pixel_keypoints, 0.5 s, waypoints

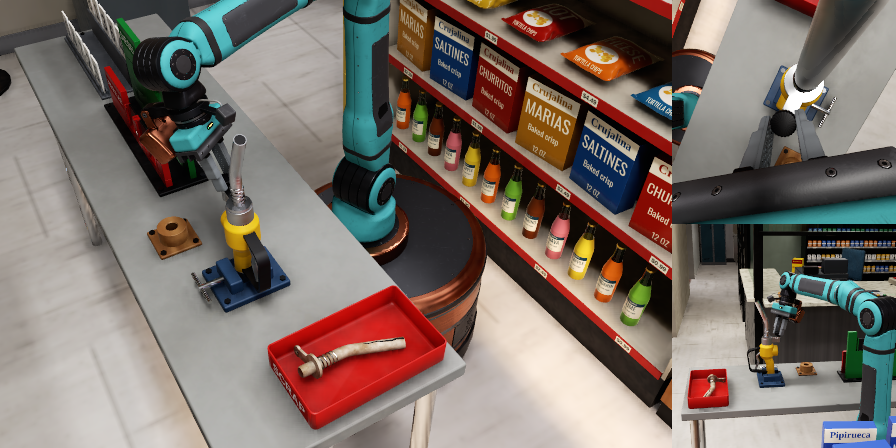R -196 -80 1204, 32 78 54, -36 63 -69, 26. Camera 1789, -1 -74 -68

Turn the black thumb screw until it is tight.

R382330517400429489380431513
